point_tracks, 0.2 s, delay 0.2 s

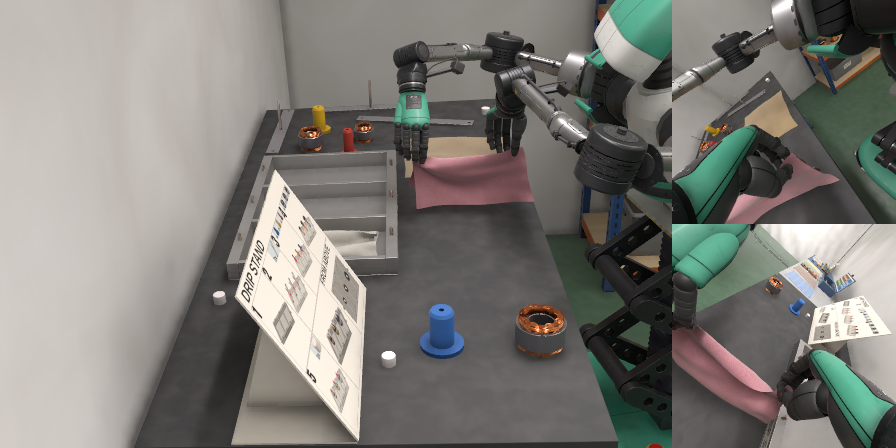R 188 -153 1784, 7 88 47, -7 47 -88, 0, tips 16 50 120, 19 61 126, 3 55 124, -12 52 122, -28 54 109. L 386 -158 1755, 7 88 46, -6 47 -88, 0, tips 18 -48 120, 24 -61 126, 5 -60 125, -13 -53 122, -28 -55 109. Base. Camera 845, -7 -88 -46
0: (418.9, 102.4, 1.728)
1: (419.7, 152.2, 1.793)
2: (420.0, 155.7, 1.775)
3: (0.016, 0.050, 0.120)
4: (0.019, 0.061, 0.126)
5: (0.003, 0.055, 0.124)
6: (-0.012, 0.052, 0.122)
7: (-0.028, 0.054, 0.109)
10: (513.6, 98.0, 1.700)
11: (512.6, 152.4, 1.746)
12: (511.4, 148.9, 1.764)
13: (0.018, -0.048, 0.120)
14: (0.024, -0.061, 0.126)
15: (0.005, -0.060, 0.125)
16: (-0.013, -0.053, 0.122)
17: (-0.028, -0.055, 0.109)
base: (0.000, 0.000, 0.000)

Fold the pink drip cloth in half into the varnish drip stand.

0: (419.1, 102.2, 1.727)
1: (420.0, 151.9, 1.792)
2: (420.3, 155.5, 1.775)
3: (0.019, 0.070, 0.108)
4: (0.020, 0.039, 0.117)
5: (0.004, 0.048, 0.121)
7: (-0.028, 0.053, 0.109)
10: (514.4, 97.8, 1.699)
11: (513.4, 152.2, 1.746)
12: (512.2, 148.7, 1.763)
13: (0.019, -0.070, 0.108)
14: (0.020, -0.040, 0.118)
15: (0.005, -0.050, 0.121)
16: (-0.013, -0.054, 0.122)
17: (-0.028, -0.054, 0.109)
